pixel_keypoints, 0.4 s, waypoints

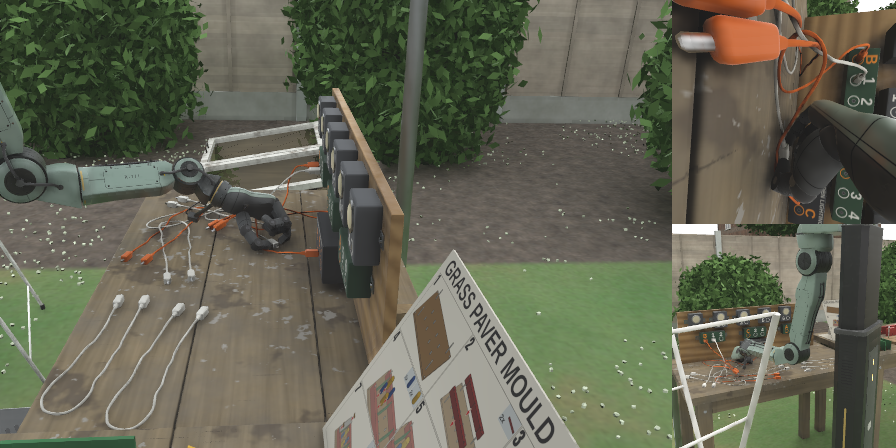R -137 51 1455, 52 81 -29, 75 -27 60, 12, tips 21 34 128, 23 78 130, 8 53 89, -13 48 80. Base. Camera 613, 3 -92 -38

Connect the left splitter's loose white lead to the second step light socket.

R416471500436534502444529499t502505500i501493500m500500500r500499500 B500500500
